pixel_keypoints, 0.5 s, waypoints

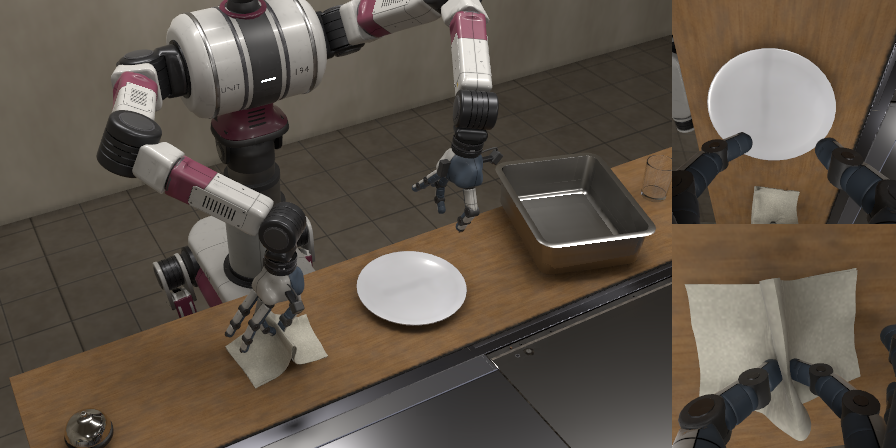R -114 198 1654, -9 82 57, -86 22 -45, 0, tips 0 -9 145, 23 78 145, 0 9 147, -23 87 141. L 230 -18 1717, -11 82 55, 46 54 -70, 48, tips 0 33 145, 23 -102 129, 0 -32 147, -23 -100 131. Camera 1231, -1 -79 -61

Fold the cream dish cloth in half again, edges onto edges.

R448558491428637477418636474t500525485i500501500m500463475r500500500 L625407500622498501605473499t500500500i500499500m500500500r500497497
